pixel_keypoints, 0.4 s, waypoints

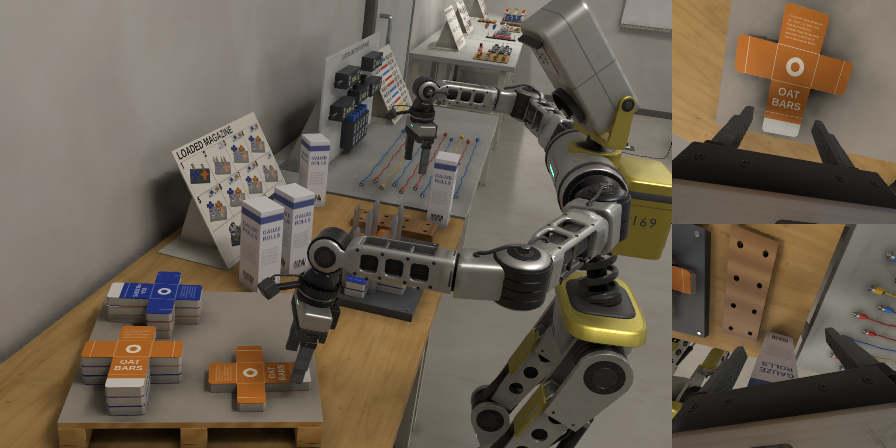R 223 -173 1929, -9 91 40, -23 -41 88, 110. L -68 226 1146, -29 89 36, -14 -41 90, 82. Base. Camera 771, 9 -91 -40

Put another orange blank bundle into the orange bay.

R584345500 L477627509455691508461744509 B500500500
